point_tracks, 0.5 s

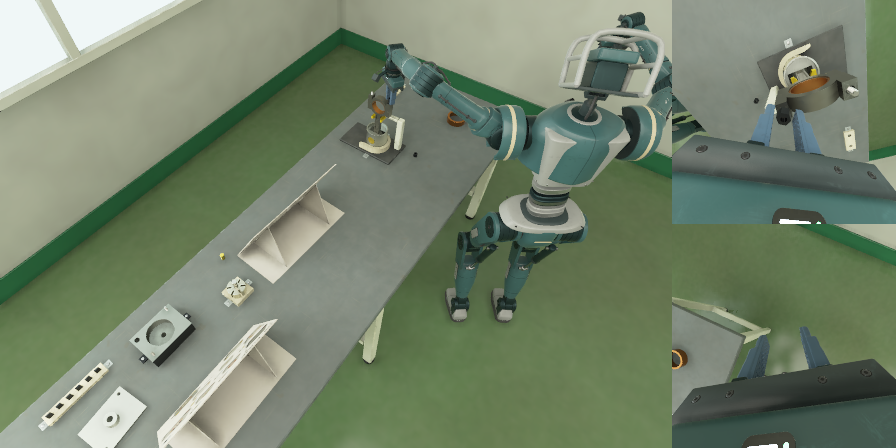R 1134 -719 1842, 1 24 97, 100 1 -1, 44. L 222 -509 1753, 1 59 81, -33 -76 55, 27. Base. Camera 1409, -1 -59 -81
0: (617.4, 36.4, 1.726)
1: (592.3, 55.0, 1.842)
2: (607.3, 55.1, 1.842)
10: (392.4, 72.5, 1.655)
11: (387.2, 94.7, 1.765)
12: (391.7, 101.6, 1.740)
base: (0.000, 0.000, 0.000)

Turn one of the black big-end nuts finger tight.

0: (617.5, 36.4, 1.726)
1: (592.3, 55.0, 1.843)
2: (607.3, 55.1, 1.842)
10: (392.4, 72.5, 1.655)
11: (386.4, 96.5, 1.759)
12: (392.7, 99.7, 1.746)
